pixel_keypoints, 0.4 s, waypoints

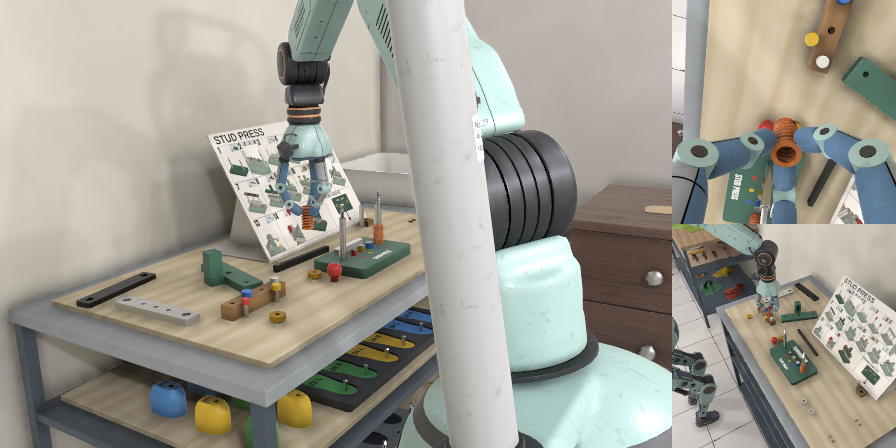R -51 -30 1216, 3 97 23, -65 -16 74, 16, tips 0 -15 146, 15 8 146, -13 8 146. Base. Camera 441, -3 -97 -25

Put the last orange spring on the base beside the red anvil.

R504342576508437580501434570t500514492i481489488m520490488 B500500500
